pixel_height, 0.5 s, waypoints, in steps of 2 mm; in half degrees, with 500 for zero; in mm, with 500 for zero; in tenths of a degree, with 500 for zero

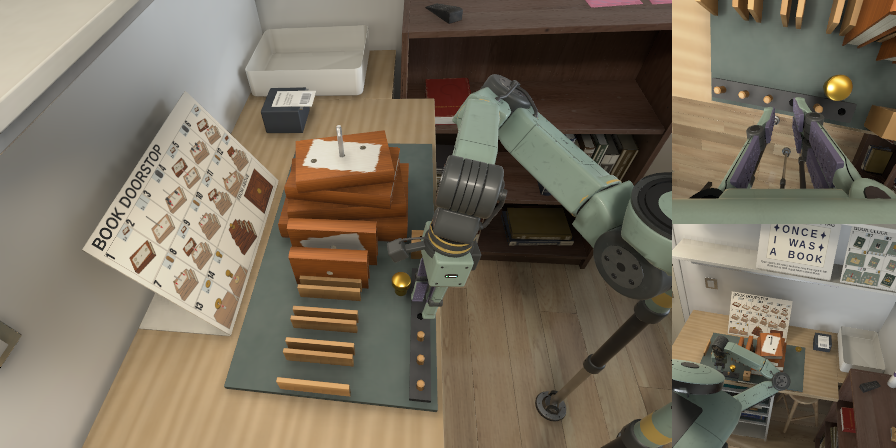R 93 618 346, -15 98 -10, -3 9 100, 23. Base. Camera 1570, -8 76 65, 100 10 0

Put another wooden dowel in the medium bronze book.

R421323467512485485500 B500500500
